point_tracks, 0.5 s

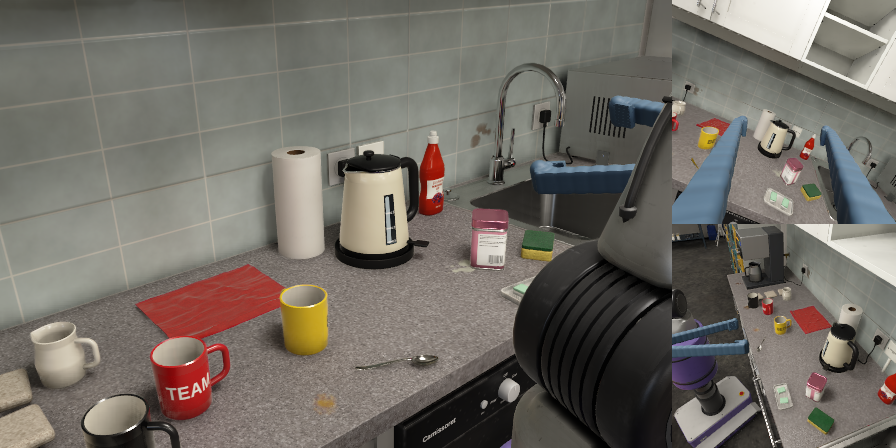R 365 -121 883, -61 -18 77, 72 -51 46, 190. Camera 1489, -3 -93 -38
0: (664.7, 148.0, 0.791)
1: (540.6, 175.1, 0.835)
2: (616.4, 111.1, 0.931)

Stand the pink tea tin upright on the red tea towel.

0: (653.7, 135.4, 0.811)
1: (548.8, 170.7, 0.870)
2: (592.5, 113.9, 0.940)
